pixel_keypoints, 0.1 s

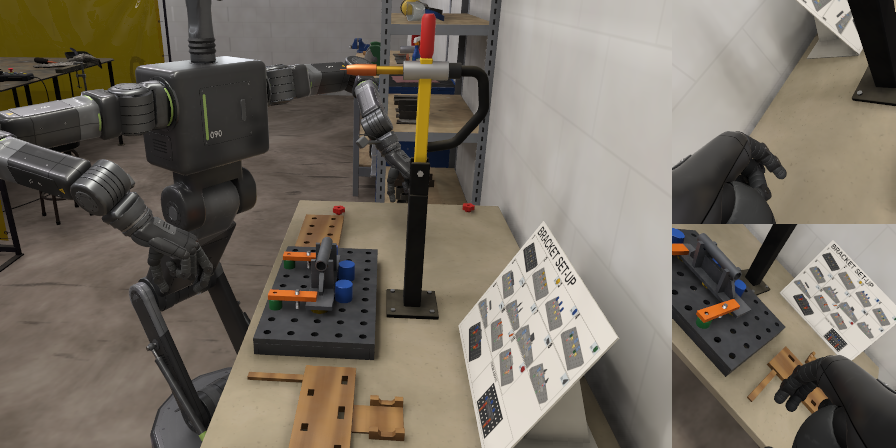R -280 108 1028, 0 92 39, 99 -6 15, 42, tips 15 18 124, 24 75 125, 6 75 125, -10 40 66, -22 39 59. L 188 -65 1576, 0 92 38, -81 -23 54, 35, tips 15 -12 124, 15 -81 125, 6 -43 74, -10 -40 66, -21 -39 60. Base. Camera 670, 0 -92 -39

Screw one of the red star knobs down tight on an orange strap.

R338497500327590500363586500t500500500m500500500r500500500l500500500 L583399538570457535591463538t500500500i500500500m500500500r500500501l500501500 B500500500
